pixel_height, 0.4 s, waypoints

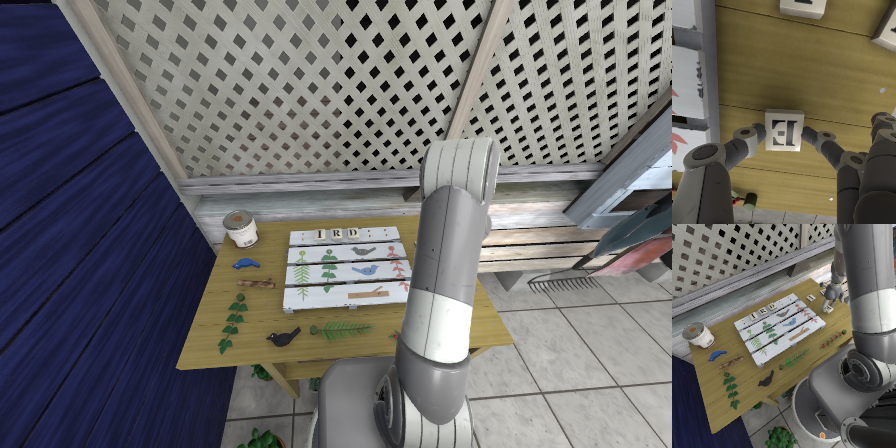R 408 763 470, 0 100 0, 98 0 18, 45, tips 0 -36 176, 30 115 165, 0 33 178, -30 113 166. Base. Camera 810, 0 71 70, 100 0 0

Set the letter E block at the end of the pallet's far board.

R441273060500500500485t500509498i500488508m500485496r500496503
